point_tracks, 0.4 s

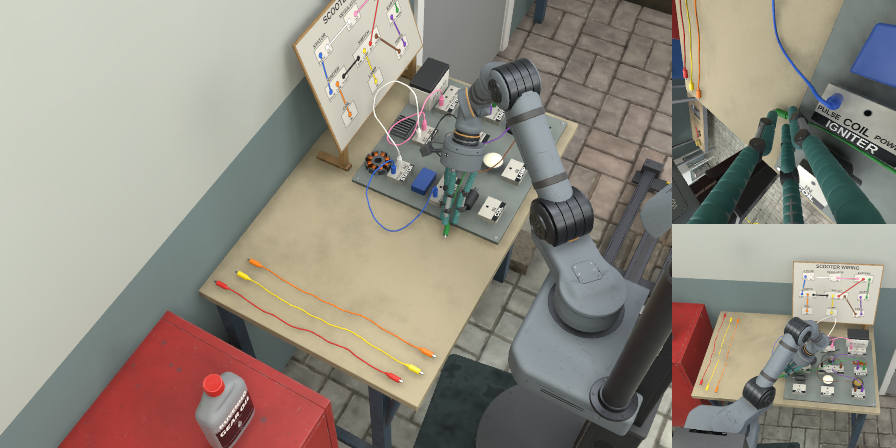R 280 -16 1985, -15 91 39, -52 -41 75, 21. Base. Camera 1653, -6 -57 -82
0: (457.4, 171.5, 1.938)
1: (452.4, 219.8, 1.970)
2: (442.2, 213.1, 2.001)
base: (0.000, 0.000, 0.000)

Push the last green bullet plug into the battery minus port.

0: (457.1, 174.4, 1.941)
1: (452.1, 222.6, 1.973)
2: (441.9, 215.9, 2.004)
